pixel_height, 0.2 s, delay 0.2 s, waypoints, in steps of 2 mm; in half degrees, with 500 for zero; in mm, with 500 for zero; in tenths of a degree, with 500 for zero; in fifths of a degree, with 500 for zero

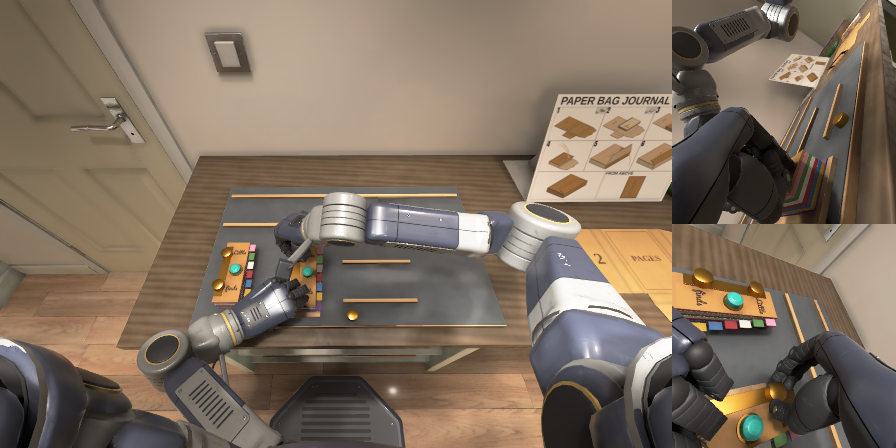R -87 522 295, 0 100 0, -77 0 64, 15, tips 13 32 124, 24 62 126, 6 62 125, -10 41 57, -22 41 51. L -69 533 197, 40 74 53, -77 59 -25, 0, tips 21 -44 81, 17 -51 125, 6 -44 74, -10 -40 66, -22 -39 59. Base. Head 0 54. Camera 1479, 0 81 59, 100 0 0

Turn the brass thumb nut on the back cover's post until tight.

R296253478500500499485t507520493i498489496m500493497r500501500l500500500 L301299471499500500500t501500501i500500499m500500500r500500500l500501501 B500500500 E502500
